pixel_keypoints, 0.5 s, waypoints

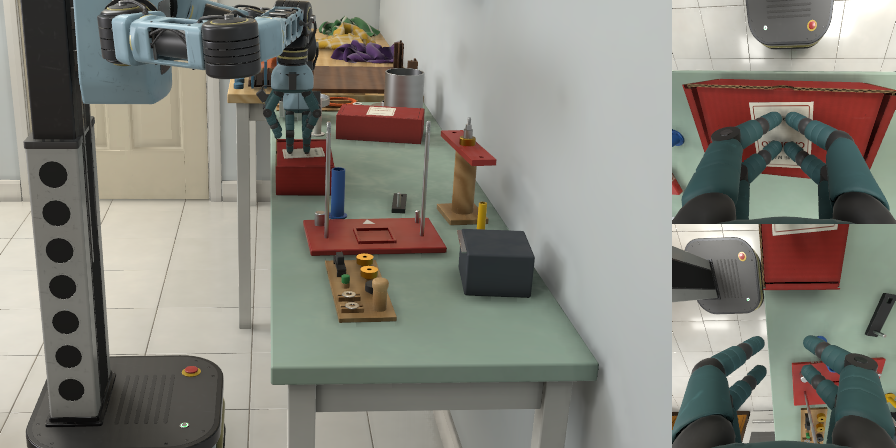R -88 -190 1871, -2 94 35, 100 0 6, 40, tips 18 -28 131, 19 28 131, -19 28 131, -19 -28 131. L -84 -173 2074, -1 97 25, -6 -25 97, 3, tips 19 9 130, 19 -10 131, -19 -10 131, -19 8 129. Base. Camera 644, 2 -94 -35

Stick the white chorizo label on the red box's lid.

R457270500443359500469359500i500500500m500500500r500500500 L462291496461369507462376485t500530500i500482501m500482500r500535502 B500500500
